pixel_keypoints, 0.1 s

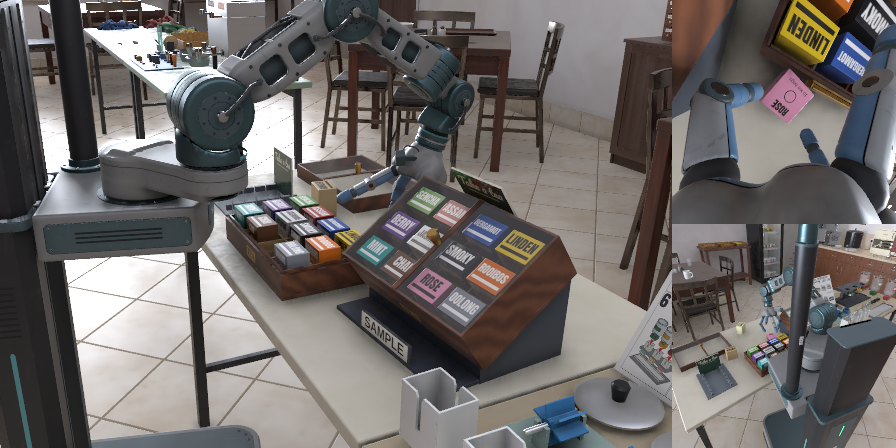R 123 -5 1391, -33 89 30, -15 -36 92, 78, tips 0 -49 158, 124 0 138, 0 48 157, -124 0 138. Base. Camera 594, 1 -93 -37

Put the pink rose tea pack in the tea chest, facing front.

R583422504566518507556492503i500500499m500500500r500500500 B500500500
